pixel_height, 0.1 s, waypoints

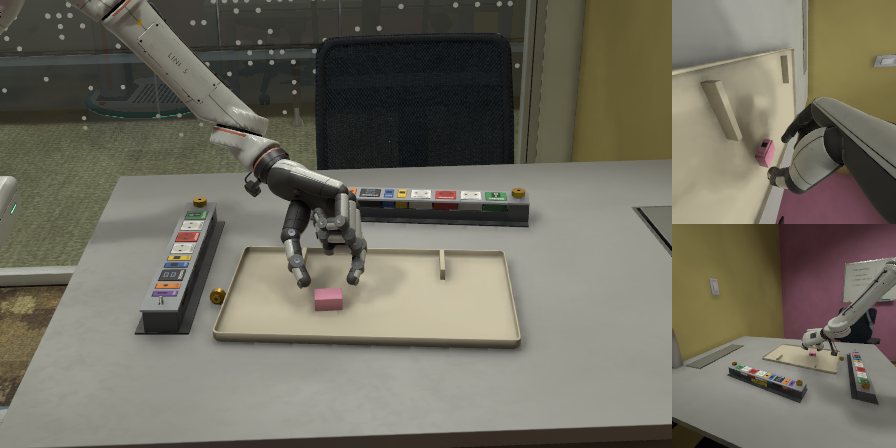R -26 687 1323, 5 67 -74, 100 0 7, 34, tips 21 28 177, 21 105 178, 9 62 105, -14 57 94, -31 56 84. Base. Camera 741, -1 41 91, 100 2 0

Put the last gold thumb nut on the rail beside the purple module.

R328273054501500500499t500500500i500500500m500500500r500500499l500500500 B500500500
